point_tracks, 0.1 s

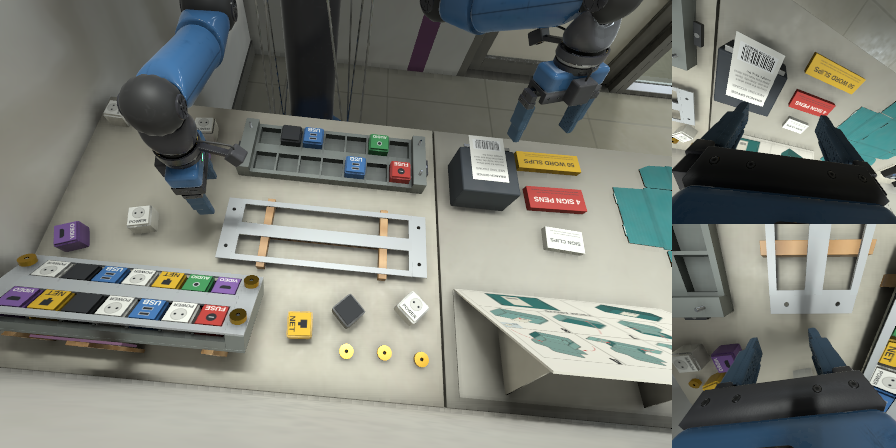R -247 -62 630, -5 40 91, 9 91 -40, 66. L 387 -181 623, 7 59 80, 98 -18 5, 94. Base. Camera 644, 6 -40 -91
0: (182.2, 152.8, 0.520)
1: (206.9, 171.2, 0.647)
2: (204.1, 210.6, 0.613)
10: (573.0, 65.0, 0.527)
11: (569.0, 122.3, 0.626)
12: (511.5, 132.2, 0.620)
base: (0.000, 0.000, 0.000)

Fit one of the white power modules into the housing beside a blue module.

0: (138.1, 160.2, 0.510)
1: (170.8, 177.5, 0.637)
2: (167.1, 217.9, 0.603)
10: (572.8, 65.1, 0.527)
11: (569.0, 122.2, 0.626)
12: (511.4, 132.2, 0.620)
